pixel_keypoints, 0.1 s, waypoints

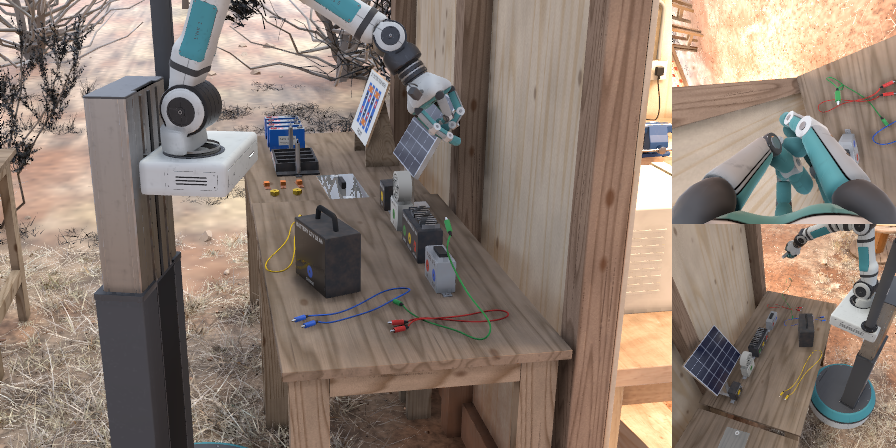R 256 -185 1830, 57 82 -2, -20 16 97, 28, tips 0 31 92, 7 -5 149, 2 8 148, -16 22 108, 15 4 108. Base. Camera 897, -1 -94 -33

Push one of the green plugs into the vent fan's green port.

R585249493624307489616321484t500497508i500502499m500498499r500500500l505502486 B500500500
